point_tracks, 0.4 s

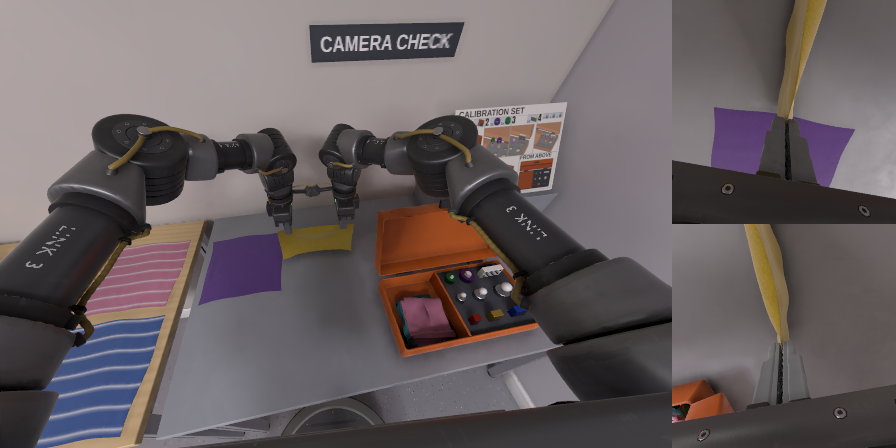R 22 1 737, 0 70 72, -13 -71 69, 2. L -154 18 721, 0 69 72, 13 71 -69, 2. Base. Head -5 46. Camera 661, 0 -69 -72
0: (342.8, 194.6, 0.651)
1: (342.3, 225.7, 0.730)
2: (341.3, 220.9, 0.745)
10: (280.8, 200.0, 0.635)
11: (287.2, 231.1, 0.714)
12: (287.3, 226.1, 0.729)
base: (0.000, 0.000, 0.000)
head: (-0.087, 0.804)

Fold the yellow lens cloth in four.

0: (327.5, 194.8, 0.621)
1: (328.5, 227.0, 0.700)
2: (328.2, 222.4, 0.714)
10: (262.4, 197.7, 0.613)
11: (270.9, 230.1, 0.692)
12: (271.8, 225.0, 0.707)
